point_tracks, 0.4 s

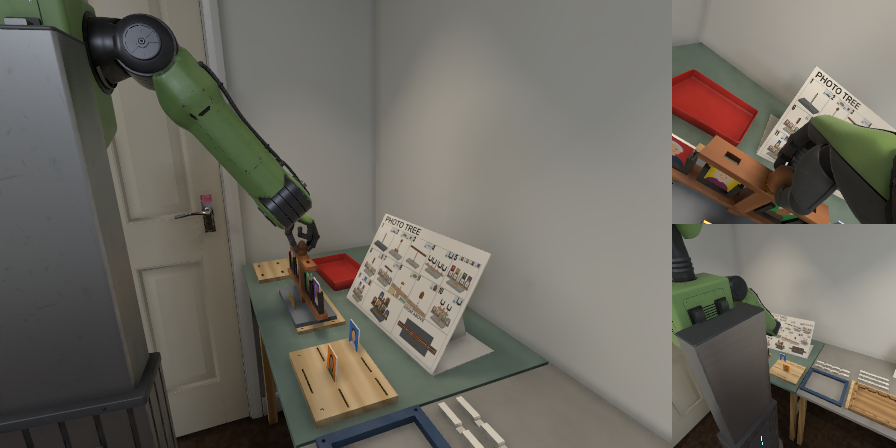R -102 68 1064, 5 97 23, 96 -11 27, 19, tips 9 30 124, 24 63 125, 6 65 125, -10 42 57. Base. Camera 558, -3 -96 -28
0: (297.9, 206.3, 1.036)
1: (294.3, 246.8, 1.058)
2: (307.1, 245.2, 1.069)
3: (0.009, 0.030, 0.124)
4: (0.024, 0.063, 0.125)
5: (0.006, 0.065, 0.125)
6: (-0.010, 0.042, 0.057)
base: (0.000, 0.000, 0.000)

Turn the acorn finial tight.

0: (298.1, 206.0, 1.036)
1: (296.6, 246.3, 1.060)
2: (305.2, 245.2, 1.067)
3: (0.009, 0.029, 0.124)
4: (0.023, 0.064, 0.125)
6: (-0.010, 0.042, 0.056)
